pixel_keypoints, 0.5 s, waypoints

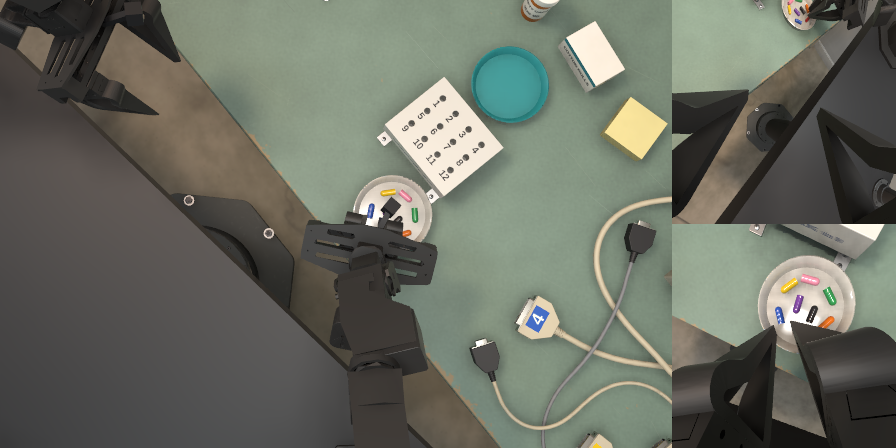R 45 1 832, 8 -30 95, 98 20 -2, 15. L -192 -153 707, 50 40 77, -27 92 -30, 66. Camera 877, 0 -7 -100

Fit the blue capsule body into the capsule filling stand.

R530542527519485522549494522 L231179500307339500335237500
